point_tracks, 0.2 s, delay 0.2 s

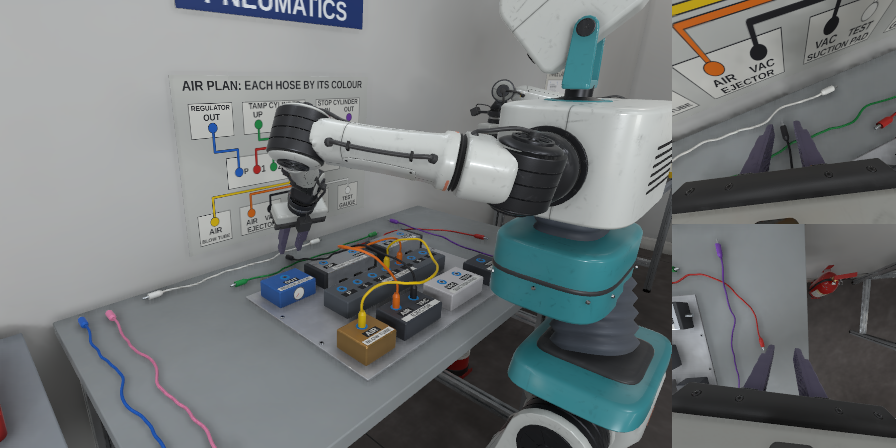R 483 -144 1298, -1 94 33, 86 -16 48, 36. L -122 60 1110, -23 61 75, 89 -17 41, 36. Base. Camera 462, 1 -94 -33
0: (495.7, 137.7, 1.258)
1: (484.4, 177.7, 1.284)
2: (496.7, 175.8, 1.311)
10: (296.5, 217.3, 1.019)
11: (298.9, 243.5, 1.121)
12: (279.0, 247.5, 1.098)
base: (0.000, 0.000, 0.000)

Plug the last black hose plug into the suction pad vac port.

0: (495.7, 137.6, 1.258)
1: (484.4, 177.7, 1.284)
2: (496.6, 175.8, 1.311)
10: (298.5, 225.5, 1.027)
11: (299.2, 250.8, 1.129)
12: (279.8, 255.1, 1.104)
